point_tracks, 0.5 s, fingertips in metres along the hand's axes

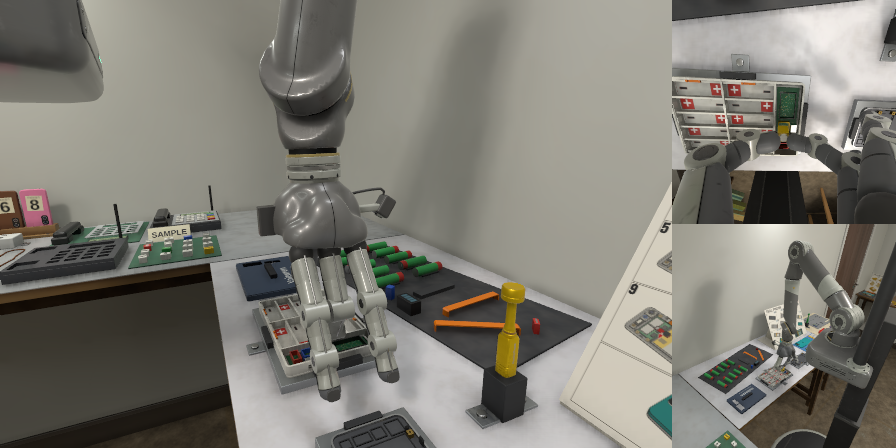R -17 123 427, 4 98 21, 37 18 -91, 7, tips 0 -17 158, 30 105 172, 0 13 160, -30 105 172. Camera 270, -3 -97 -24
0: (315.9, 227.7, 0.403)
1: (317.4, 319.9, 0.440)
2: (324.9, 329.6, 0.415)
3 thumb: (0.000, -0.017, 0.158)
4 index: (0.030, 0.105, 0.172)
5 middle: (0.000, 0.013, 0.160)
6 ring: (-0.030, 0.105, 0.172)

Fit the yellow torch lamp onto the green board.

0: (314.0, 232.4, 0.403)
1: (317.4, 325.8, 0.436)
2: (322.9, 333.1, 0.417)
3 thumb: (0.000, -0.013, 0.156)
5 middle: (0.000, 0.009, 0.158)
